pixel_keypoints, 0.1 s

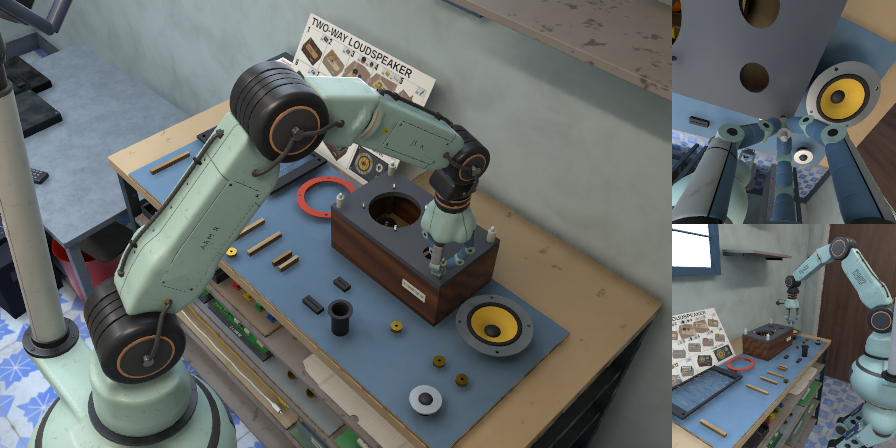R 195 72 1284, 0 72 69, 54 58 -61, 9, tips 0 -12 145, 11 6 146, -11 7 146. Base. Camera 1115, 0 -72 -70

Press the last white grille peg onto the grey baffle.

R612487500599550502611567499t500520488i474485480m526485480
